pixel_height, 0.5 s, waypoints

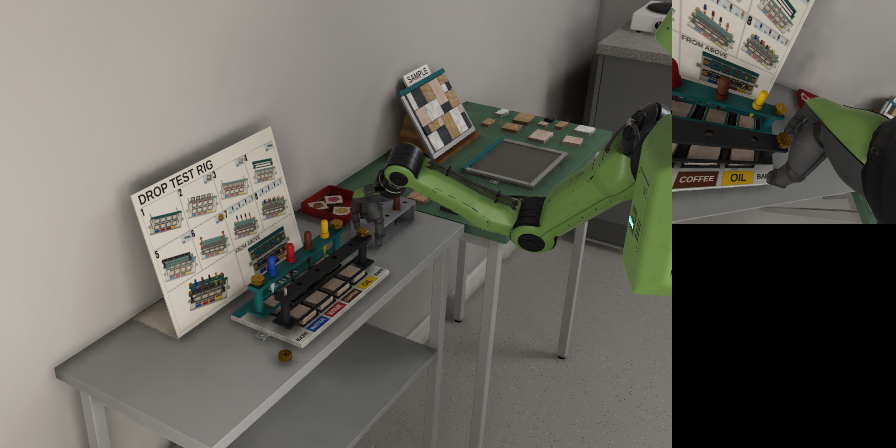R 65 874 1595, 0 100 0, -51 0 86, 45, tips 15 5 124, 15 88 125, 7 44 74, -10 40 66. Base. Camera 972, 0 47 88, 100 0 0

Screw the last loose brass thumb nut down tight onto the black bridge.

R360219143500489500479t500515500i500486500m500500500r500500500 B500500500
